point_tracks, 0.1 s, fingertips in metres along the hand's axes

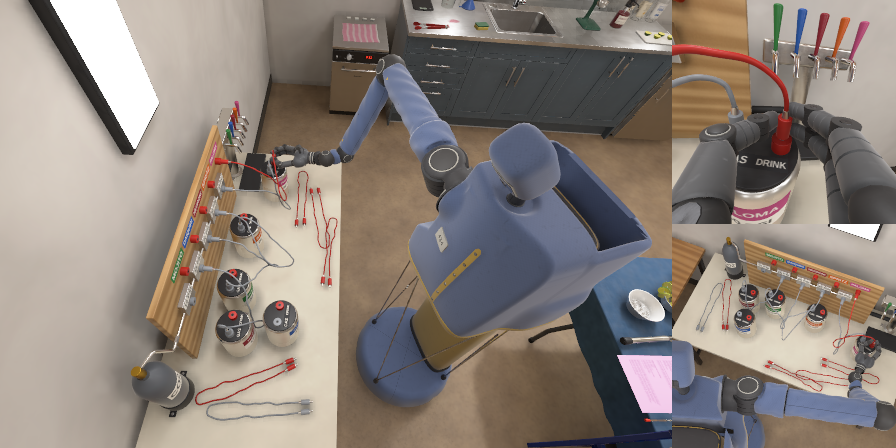R -302 -333 1692, -97 -8 21, 18 -83 52, 8, tips 0 -17 175, 15 11 177, -15 17 178. Base. Camera 1460, 6 -57 -82
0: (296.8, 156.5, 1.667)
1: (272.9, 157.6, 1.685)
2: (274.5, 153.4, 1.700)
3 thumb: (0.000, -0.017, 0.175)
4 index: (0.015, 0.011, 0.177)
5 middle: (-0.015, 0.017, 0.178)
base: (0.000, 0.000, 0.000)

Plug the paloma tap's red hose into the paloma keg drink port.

0: (297.0, 156.8, 1.669)
1: (273.3, 157.3, 1.689)
2: (274.4, 154.4, 1.700)
3 thumb: (0.000, 0.006, 0.164)
4 index: (0.015, -0.006, 0.169)
5 middle: (-0.015, -0.003, 0.170)
